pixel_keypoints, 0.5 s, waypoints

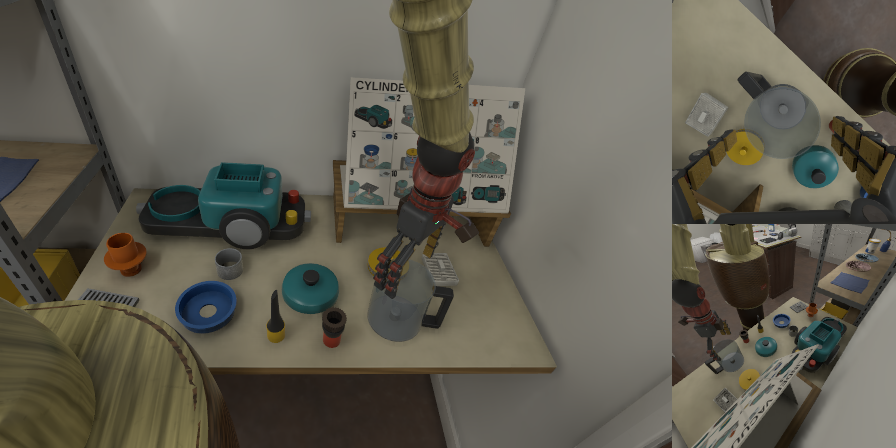R 141 96 746, -8 75 65, -70 42 -58, 132. Camera 703, 8 -75 -65

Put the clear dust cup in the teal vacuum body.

R578528541587564535543621540
